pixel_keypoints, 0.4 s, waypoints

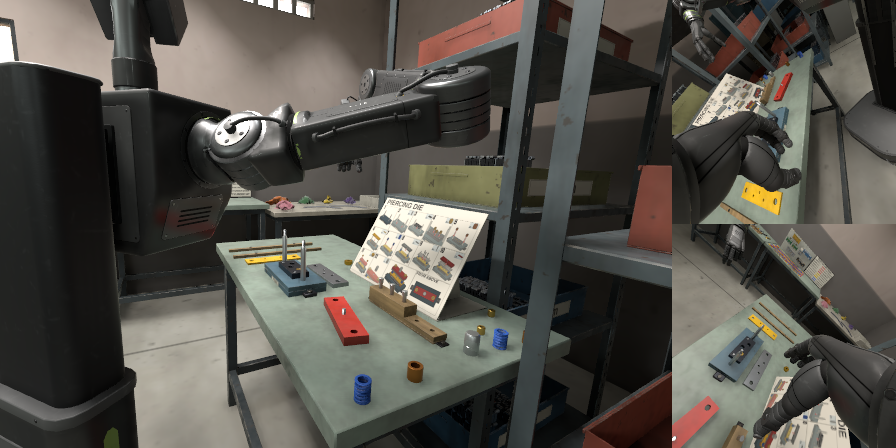R 35 -141 813, -4 98 18, -42 -18 89, 81, tips 13 -10 103, 18 89 104, 3 90 105, -11 90 102, -24 88 86. L -456 -54 1014, -2 98 20, -90 -10 42, 28, tips 13 -19 104, 21 -59 106, 5 -60 106, -8 -34 56, -18 -33 50. Base. Camera 372, 4 -98 -18

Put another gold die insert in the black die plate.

R514342500521416500504415500t500500500i500500500m500500500r500500500l500500500 L353415501349472503362474499t500500500i500500500m500500500r500499499l501500499 B495476535
